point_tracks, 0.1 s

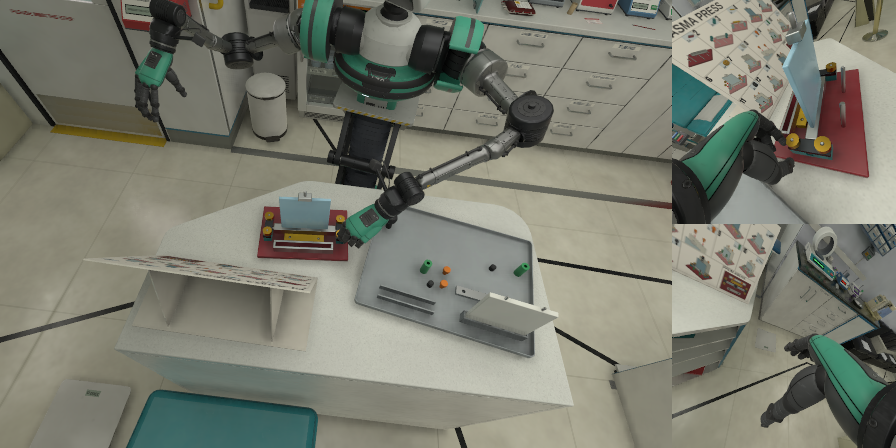R -454 -324 950, -8 54 84, -45 73 -51, 96, tips 15 -12 123, 21 106 124, 4 106 125, -13 107 122, -28 104 102. L 36 29 960, -23 41 88, 81 -42 41, 10, tips 14 -31 123, 14 -69 125, 7 -43 74, -10 -40 66, -21 -39 59. Base. Camera 868, 8 -55 -83
0: (151.8, 63.0, 0.849)
1: (182.2, 92.4, 0.979)
2: (152.3, 116.0, 0.920)
3: (0.015, -0.012, 0.123)
4: (0.021, 0.106, 0.124)
5: (0.004, 0.106, 0.125)
6: (-0.013, 0.107, 0.122)
7: (-0.028, 0.104, 0.102)
10: (360.8, 214.6, 0.854)
11: (352.3, 231.2, 0.966)
12: (343.6, 236.0, 0.954)
13: (0.014, -0.031, 0.123)
14: (0.014, -0.069, 0.125)
15: (0.007, -0.043, 0.074)
16: (-0.010, -0.040, 0.066)
17: (-0.021, -0.039, 0.059)
base: (0.000, 0.000, 0.000)

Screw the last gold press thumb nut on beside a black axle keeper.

0: (151.3, 63.3, 0.849)
1: (181.8, 92.6, 0.980)
2: (151.9, 116.3, 0.920)
10: (356.0, 213.0, 0.857)
11: (348.5, 229.3, 0.969)
12: (339.0, 234.5, 0.956)
13: (0.015, -0.027, 0.124)
14: (0.015, -0.066, 0.125)
16: (-0.010, -0.040, 0.065)
base: (0.000, 0.000, 0.001)
